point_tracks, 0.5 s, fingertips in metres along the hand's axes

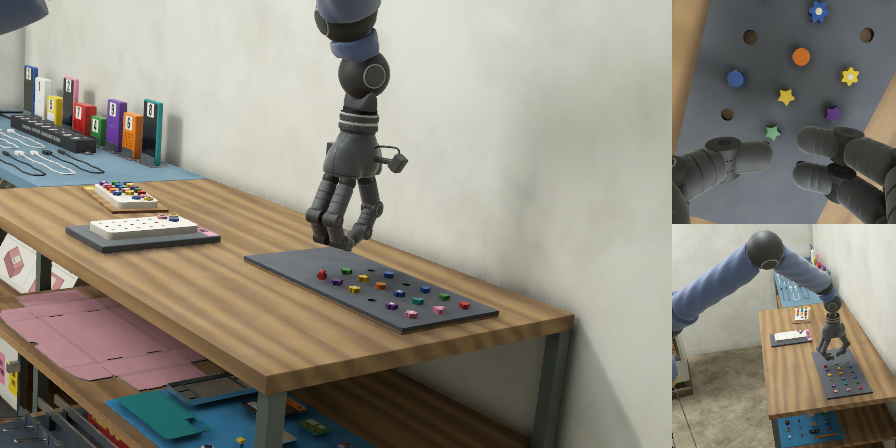R 15 33 1537, -10 97 22, -56 13 -82, 16, tips 0 -20 159, 15 19 160, -15 18 160. Base. Camera 429, 9 -97 -22
0: (352.8, 167.6, 1.510)
1: (351.0, 242.5, 1.551)
2: (338.0, 245.9, 1.522)
3 thumb: (0.000, -0.020, 0.159)
4 index: (0.015, 0.019, 0.160)
5 middle: (-0.015, 0.018, 0.160)
base: (0.000, 0.000, 0.000)

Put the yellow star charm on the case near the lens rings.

0: (366.6, 192.8, 1.501)
1: (363.6, 267.0, 1.544)
2: (354.0, 271.8, 1.512)
4 index: (0.015, 0.019, 0.161)
